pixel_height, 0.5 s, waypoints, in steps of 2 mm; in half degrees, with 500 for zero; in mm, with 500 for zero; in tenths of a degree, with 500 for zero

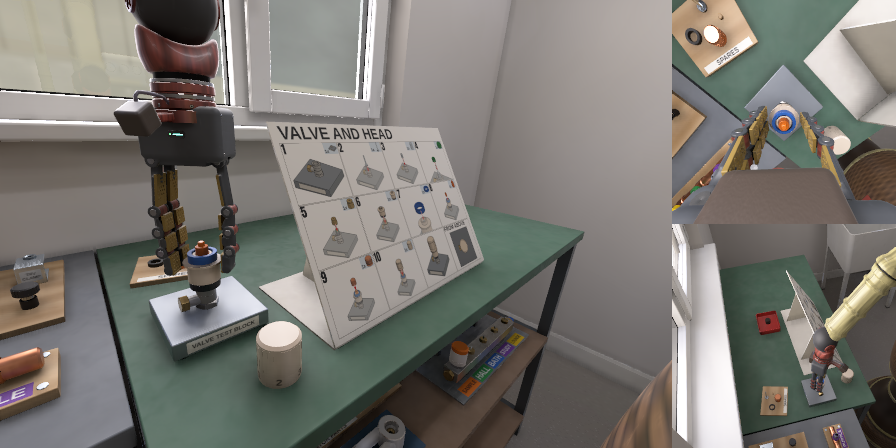R -166 167 363, 0 100 0, 100 0 -4, 53. Base. Camera 1046, 1 31 95, 100 -4 0

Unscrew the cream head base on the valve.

R201253440500621500500 B500500500
